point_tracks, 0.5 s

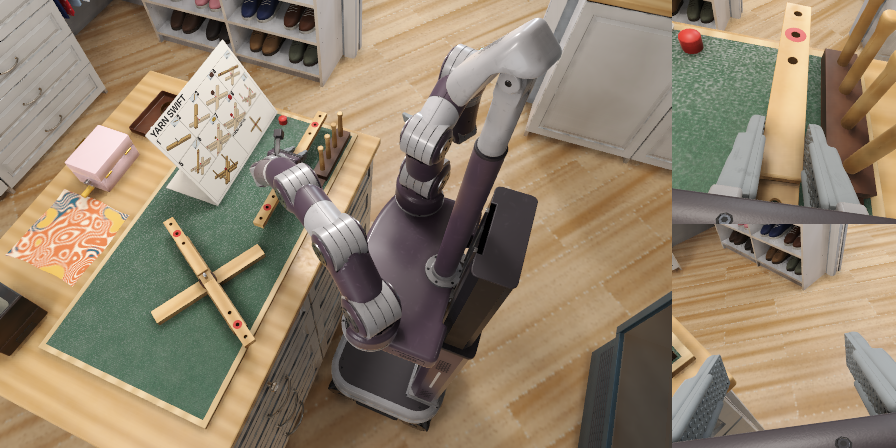R 262 -348 1433, -33 -42 84, 90 -42 14, 94. L -118 -219 1446, 33 -37 87, 92 32 -22, 32. Base. Camera 1214, -3 -51 -86
0: (440.2, 119.1, 1.332)
1: (403.8, 117.3, 1.425)
2: (436.0, 102.9, 1.441)
10: (280.1, 162.3, 1.342)
11: (304.5, 154.8, 1.440)
12: (289.4, 150.0, 1.451)
base: (0.000, 0.000, 0.000)

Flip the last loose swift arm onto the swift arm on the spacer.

0: (439.8, 118.7, 1.330)
1: (408.6, 114.6, 1.425)
2: (429.5, 105.3, 1.437)
10: (278.7, 162.4, 1.330)
11: (302.3, 151.8, 1.425)
12: (290.1, 148.7, 1.436)
